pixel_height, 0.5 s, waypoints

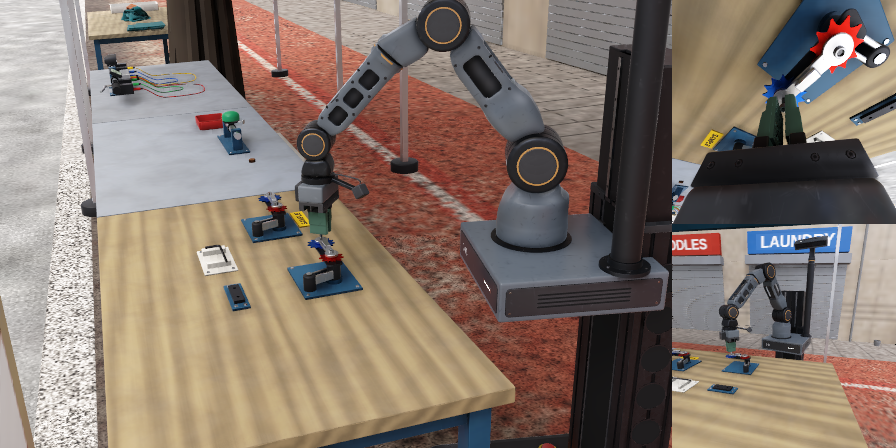R -57 605 1494, 0 100 0, -35 0 -94, 8. Base. Camera 698, -1 37 93, 100 4 0

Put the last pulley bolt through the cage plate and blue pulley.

R320230083500500500492 B500500500
